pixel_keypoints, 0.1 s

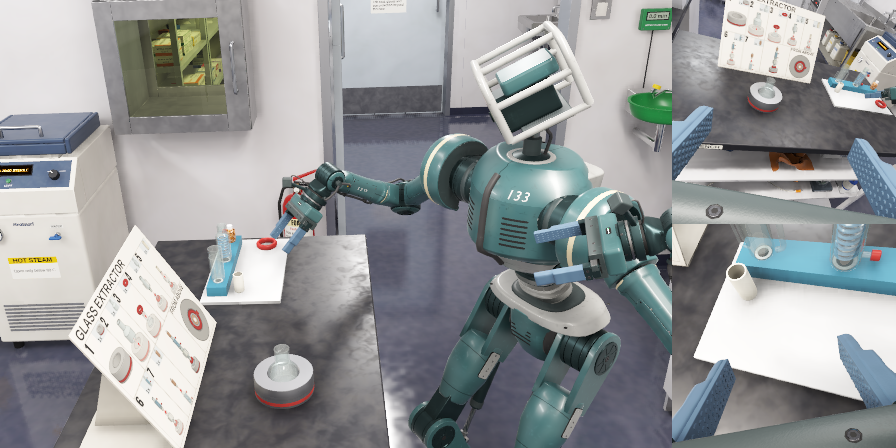R -142 43 1743, -61 79 6, -41 -38 83, 84. L 337 53 1094, -89 21 40, 24 -53 82, 110. Base. Camera 887, -3 -90 -43

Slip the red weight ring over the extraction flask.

R472461526449525529439501530 L782525500 B500500500
